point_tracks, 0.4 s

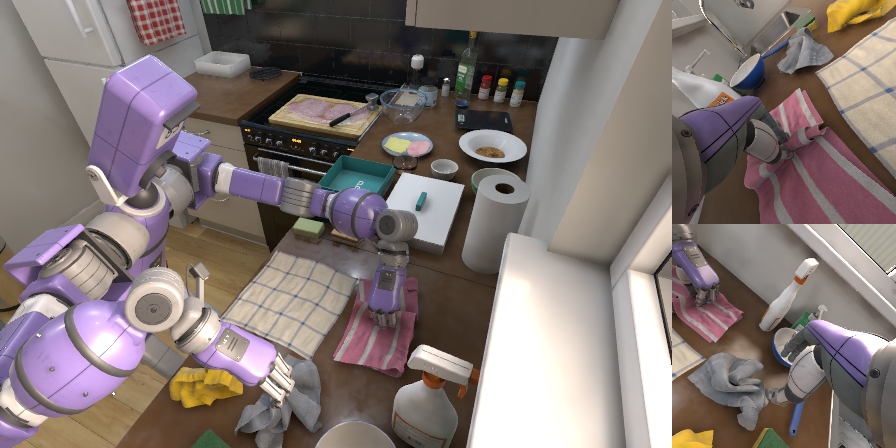R -120 249 606, 5 75 66, 96 16 -25, 55, tips 15 12 124, 21 82 125, 4 82 125, -13 82 122. L 102 216 856, 11 77 63, 32 -62 71, 0, tips 15 -37 125, 22 -50 126, 3 -49 126, -13 -47 122. Base. Camera 754, -5 -75 -66
0: (244.7, 337.6, 0.527)
1: (239.0, 372.9, 0.615)
2: (281.8, 385.1, 0.597)
3: (0.015, 0.012, 0.124)
4: (0.021, 0.082, 0.125)
5: (0.004, 0.082, 0.125)
6: (-0.013, 0.082, 0.122)
10: (378.3, 283.1, 0.781)
11: (381.2, 315.3, 0.864)
12: (379.1, 322.4, 0.849)
13: (0.015, -0.037, 0.125)
14: (0.022, -0.050, 0.126)
15: (0.003, -0.049, 0.126)
16: (-0.013, -0.047, 0.122)
base: (0.000, 0.000, 0.000)

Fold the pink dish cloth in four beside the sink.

0: (244.6, 337.5, 0.527)
1: (238.9, 372.9, 0.615)
2: (281.6, 385.0, 0.597)
3: (0.015, 0.011, 0.124)
4: (0.020, 0.082, 0.125)
5: (0.004, 0.081, 0.125)
6: (-0.012, 0.082, 0.122)
10: (378.8, 270.8, 0.756)
11: (381.7, 305.1, 0.839)
12: (379.5, 312.3, 0.824)
13: (0.020, -0.080, 0.102)
14: (0.019, -0.025, 0.113)
15: (0.006, -0.035, 0.118)
